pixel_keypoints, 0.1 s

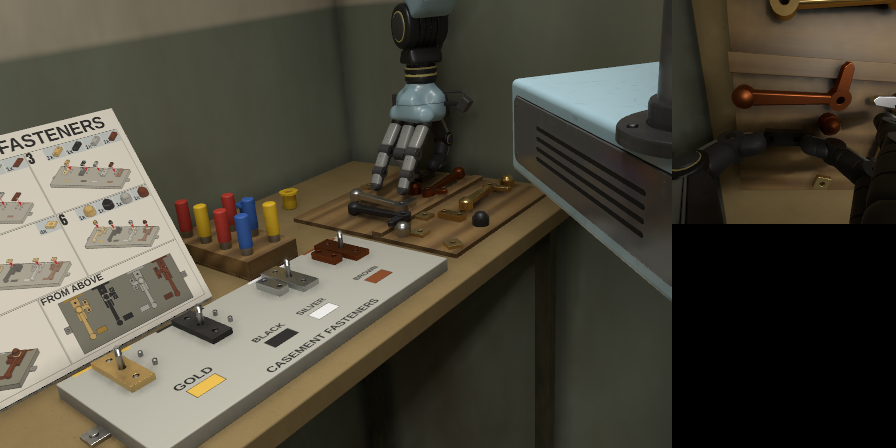R 172 -99 1258, 8 94 32, -66 29 -69, 37, tips 0 -32 158, 30 111 167, 0 29 160, -30 112 167. Base. Camera 401, -11 -93 -35

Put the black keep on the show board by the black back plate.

R583322497592411493580418501t500506498i500494503m500491497r500494504 B500500500
